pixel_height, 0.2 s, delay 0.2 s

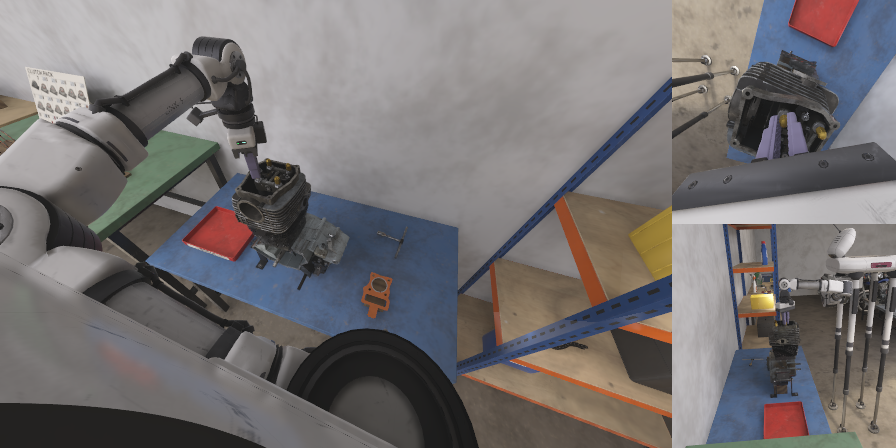R -199 338 455, -1 100 0, -25 0 97, 11. Base. Head 21 50. Camera 795, 0 77 64, 100 0 0

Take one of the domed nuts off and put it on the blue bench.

R253161482500501500489 B500500500 E501500
